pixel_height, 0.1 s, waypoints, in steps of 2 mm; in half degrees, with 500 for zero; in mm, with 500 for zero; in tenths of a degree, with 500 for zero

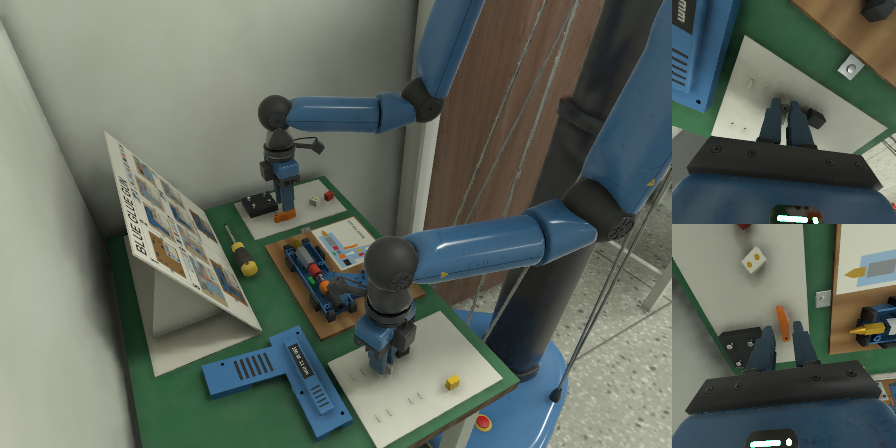R -128 596 839, 0 100 0, 48 0 -88, 27. L 71 628 422, 0 100 0, 67 0 74, 13. Base. Camera 1432, -1 62 78, 100 1 0

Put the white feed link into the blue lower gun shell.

R284200418500500500500 L381346418501501500495 B501500500
